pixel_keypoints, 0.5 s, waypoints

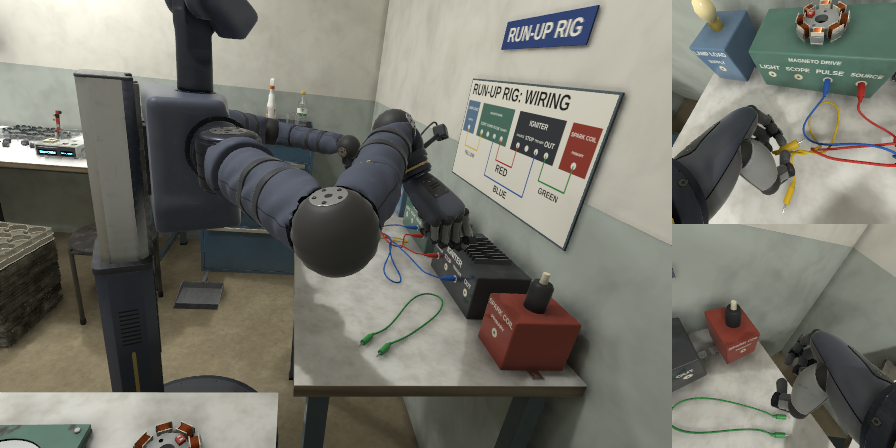R 192 40 681, 10 85 52, 60 36 -71, 11, tips 17 28 106, 17 66 107, 6 43 74, -10 40 66, -21 39 59. L 106 -32 1220, -7 100 -3, -67 -7 -74, 1, tips 18 -35 106, 19 -56 108, 6 -45 63, -10 -43 56, -22 -41 51. Base. Camera 494, 11 -92 -38

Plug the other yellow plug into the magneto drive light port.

R609441500598525503614538497t500500500i500500500m500500500r500500500l500500500 L534425539539478540539478536t500495498i501506497m500500500r500500500l501501501 B500500500
